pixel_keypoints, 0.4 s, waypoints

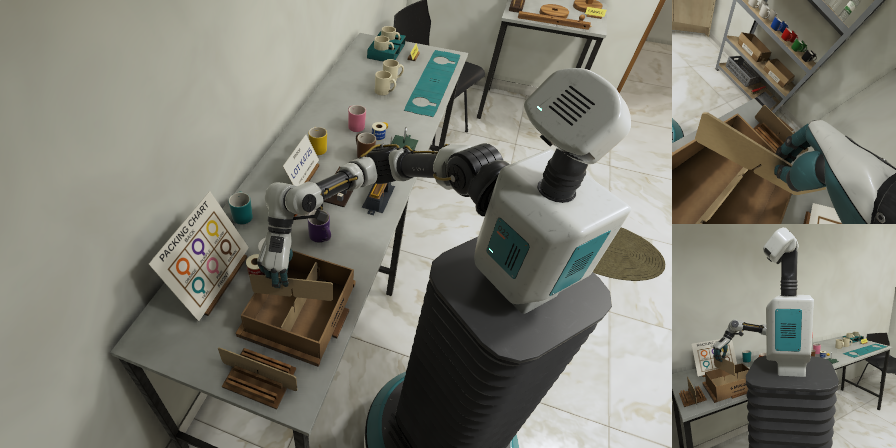R -139 148 1272, -2 72 69, -16 68 -72, 0, tips 14 40 124, 24 52 126, 6 53 125, -10 42 56, -22 42 51. Base. Camera 1227, 1 -68 -73

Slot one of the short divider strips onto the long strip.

R446549528449590524446599524t502520492i497490496m499491496r500500500l501499501 B500500500
